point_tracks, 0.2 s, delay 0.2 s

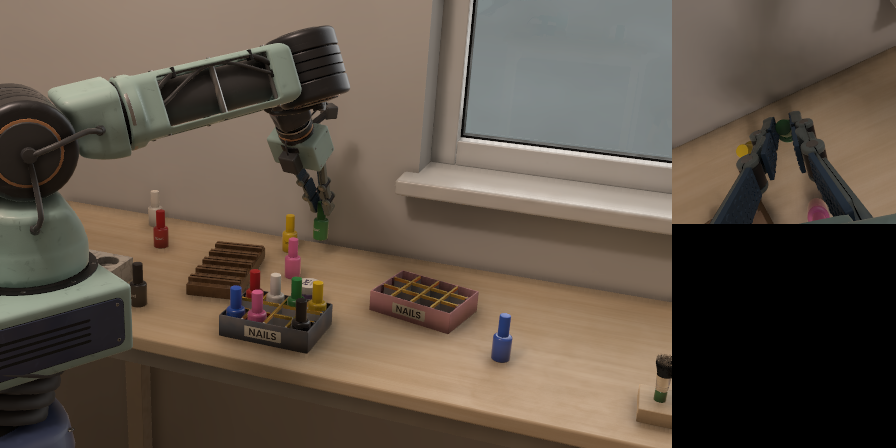R -28 -40 1654, 22 65 73, 87 21 -45, 16. Camera 637, 4 -94 -34
0: (304.2, 156.1, 1.567)
1: (311.7, 199.6, 1.663)
2: (328.1, 203.4, 1.646)

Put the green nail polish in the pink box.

0: (305.6, 147.7, 1.560)
1: (317.2, 192.7, 1.651)
2: (326.3, 194.8, 1.642)
